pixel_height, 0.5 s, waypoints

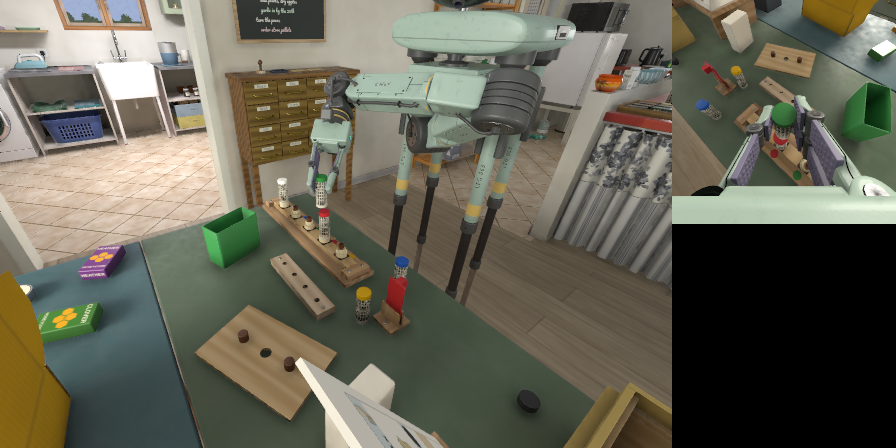R -29 289 628, -19 64 -75, -97 0 25, 24. Camera 472, 1 53 85, 100 -1 0

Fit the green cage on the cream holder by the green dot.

R307189135500500500494
